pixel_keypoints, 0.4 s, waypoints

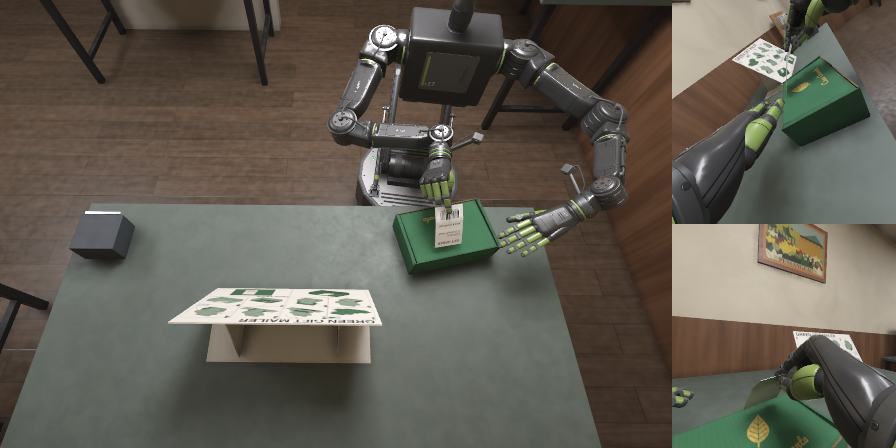R 290 -40 938, 18 98 3, -53 12 -84, 0, tips 14 44 123, 20 51 125, 6 45 63, -10 43 56, -22 42 51. L 516 36 1001, -26 53 81, 89 -20 42, 29, tips 55 -104 74, 27 -143 97, 4 -153 102, -18 -145 97, -40 -123 85. Base. Camera 1763, 1 -46 -89

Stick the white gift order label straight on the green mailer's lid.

R601407500611474504608475497t509513495i499486493m500500500r500499499l501499500 L714481500689513502675519498t500500500i501500500m500500499l499500500 B500500500
